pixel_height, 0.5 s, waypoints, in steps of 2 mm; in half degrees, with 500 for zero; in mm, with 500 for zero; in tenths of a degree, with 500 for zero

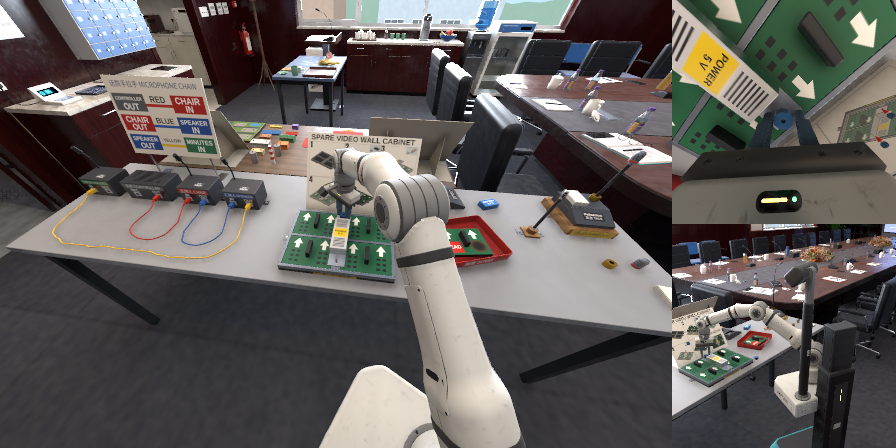R 28 576 615, 0 100 0, -66 0 75, 32. Base. Camera 1428, 0 71 70, 100 0 0

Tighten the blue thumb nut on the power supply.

R342213426501401500469 B500500500
